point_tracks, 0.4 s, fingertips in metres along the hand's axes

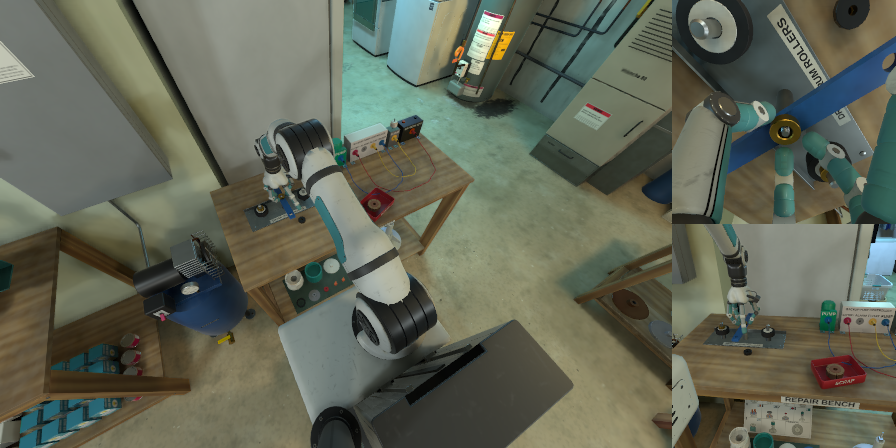R -236 -126 1063, 0 55 83, -88 40 -27, 34, tips 0 -26 147, 112 -36 129, 15 21 147, -14 20 146, -109 -36 133. Camera 1746, 0 -55 -83
0: (274.2, 173.4, 0.963)
1: (285.9, 191.3, 1.070)
2: (274.0, 196.0, 1.055)
3 thumb: (0.000, -0.026, 0.147)
4 index: (0.112, -0.036, 0.129)
5 middle: (0.015, 0.021, 0.147)
6 ring: (-0.014, 0.020, 0.146)
7 little: (-0.109, -0.036, 0.133)

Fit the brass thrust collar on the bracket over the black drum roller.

0: (274.4, 174.0, 0.964)
1: (284.7, 192.3, 1.070)
2: (275.5, 195.9, 1.059)
3 thumb: (0.000, -0.018, 0.147)
4 index: (0.113, -0.036, 0.129)
5 middle: (0.011, 0.015, 0.147)
6 ring: (-0.011, 0.015, 0.146)
7 little: (-0.113, -0.037, 0.129)
